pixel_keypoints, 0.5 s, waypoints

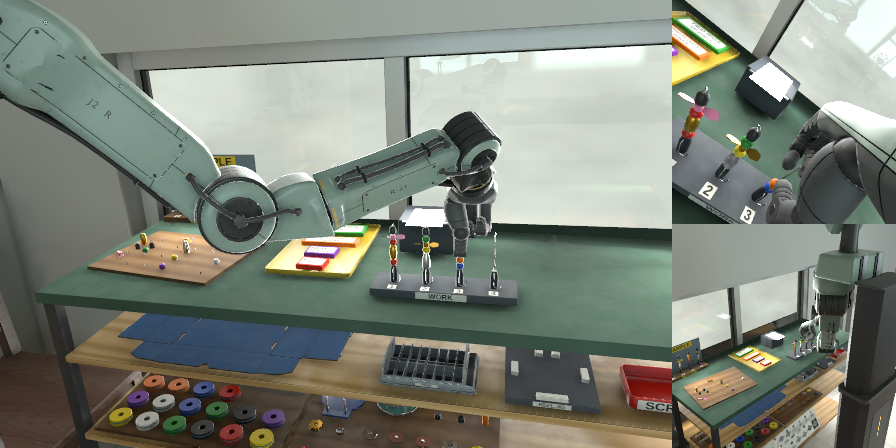R 224 49 1000, 8 92 38, 28 -38 88, 5, tips 22 39 129, 24 74 131, 8 52 89, -13 48 79. Base. Camera 466, -6 -94 -32

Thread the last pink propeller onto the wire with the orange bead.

R600390495599492497601485492t499500500i500499500m500500500r500500500 B500500500
